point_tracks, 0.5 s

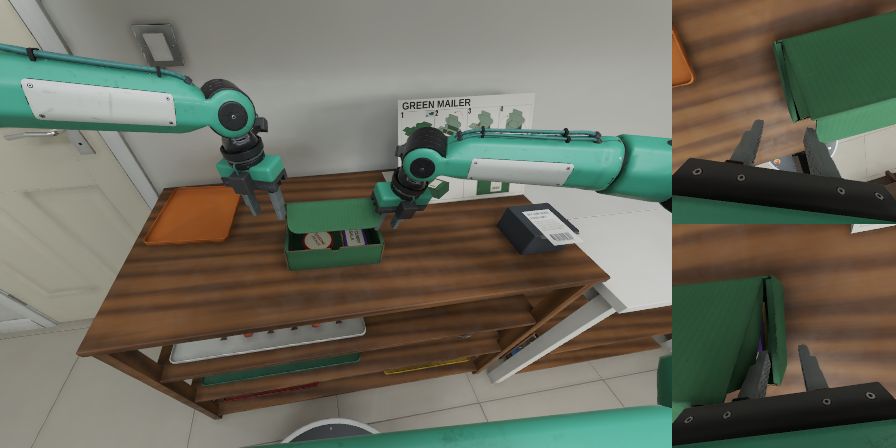R 119 -1 614, -17 58 80, 97 -6 25, 35. L -141 -27 535, 12 70 70, 95 14 -29, 50. Base. Head -5 45. Camera 528, 0 -71 -71
0: (404.2, 188.1, 0.518)
1: (374.1, 223.4, 0.607)
2: (395.4, 221.9, 0.621)
10: (246.5, 159.0, 0.451)
11: (282.0, 211.9, 0.525)
12: (252.7, 207.8, 0.545)
base: (0.000, 0.000, 0.000)
head: (-0.081, 0.781)

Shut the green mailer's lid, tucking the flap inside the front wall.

0: (403.6, 189.0, 0.521)
1: (374.1, 224.4, 0.610)
2: (395.5, 222.9, 0.624)
10: (254.1, 140.0, 0.425)
11: (285.3, 204.1, 0.489)
12: (260.0, 191.0, 0.527)
